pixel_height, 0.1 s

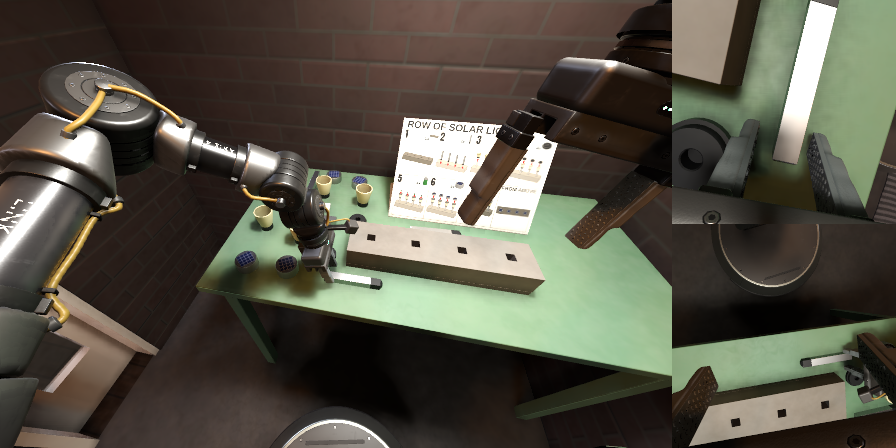R 185 163 165, -22 97 -13, -98 -21 7, 110. L -13 522 350, 26 96 -5, -17 0 -99, 39. Base. Camera 552, 0 71 70, 100 0 0

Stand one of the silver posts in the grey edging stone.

R528221389 L327265052501500501500
